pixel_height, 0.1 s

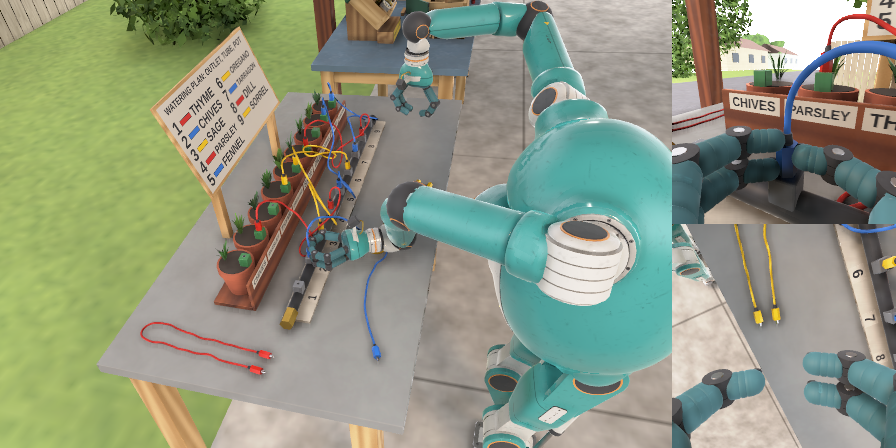R 154 707 1267, -1 100 -1, -82 0 58, 26, tips 0 -22 129, 12 21 131, -12 21 130. L -141 865 923, -99 -1 -17, -17 4 99, 6, tips 0 14 130, 12 -8 131, -12 -10 130. Base. Camera 933, -5 65 76, 100 8 0

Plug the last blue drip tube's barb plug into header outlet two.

R414114225500500500501t500500500i500500500m500501500 L307251067500500500494t500493496i500505497m500506497 B500500500
